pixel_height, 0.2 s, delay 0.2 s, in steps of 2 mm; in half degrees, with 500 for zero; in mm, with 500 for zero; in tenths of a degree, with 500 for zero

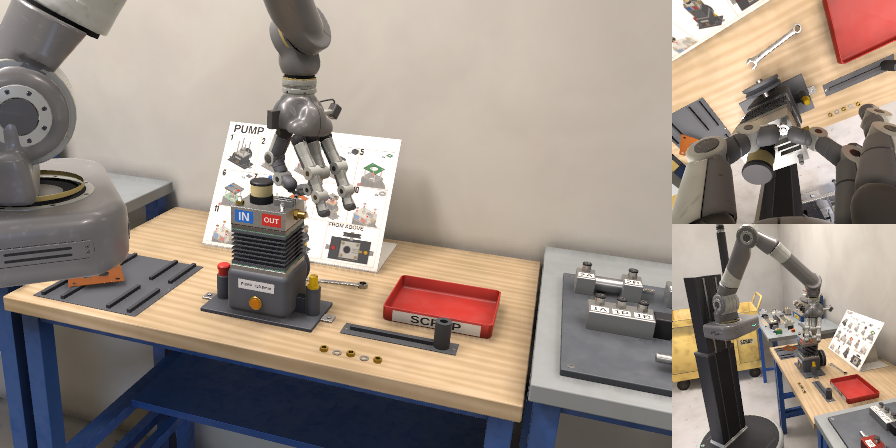R -56 347 1175, 0 100 0, 69 0 -72, 8, tips 0 -17 158, 30 104 172, 0 14 160, -30 104 172. Base. Camera 1354, 1 33 95, 100 -4 0

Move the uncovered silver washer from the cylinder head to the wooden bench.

R303177519500505500492t500504498i500491504m500494497r500490504 B500500500
